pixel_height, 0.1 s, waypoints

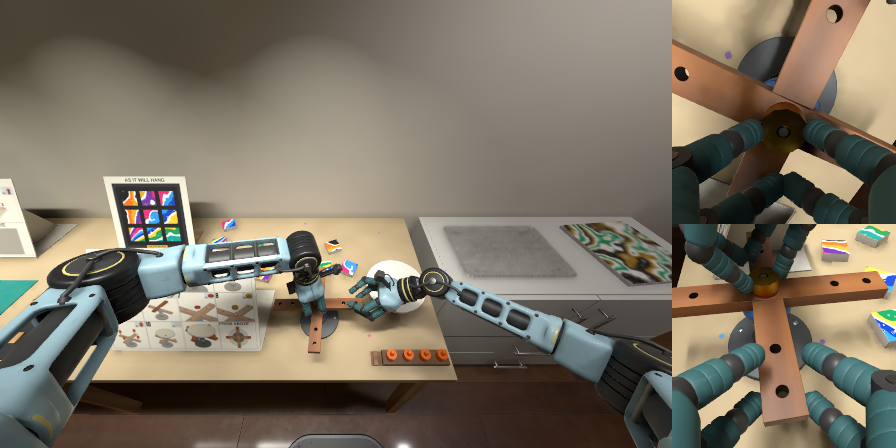R 57 585 313, -81 57 12, 15 0 99, 22, tips 19 -19 131, 19 19 131, -19 20 131, -19 -20 131. L -69 579 301, 0 100 1, 41 1 -91, 22, tips 19 19 130, 19 -20 130, -19 -5 126, -19 5 126. Base. Head 0 43. Camera 697, 0 68 73, 100 0 0

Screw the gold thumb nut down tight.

R355299113500500500501t500500500i500500500m500463479r500537479 L310301118500518500485t499477490i502537478m500520487r500480487 B500500500 E497500
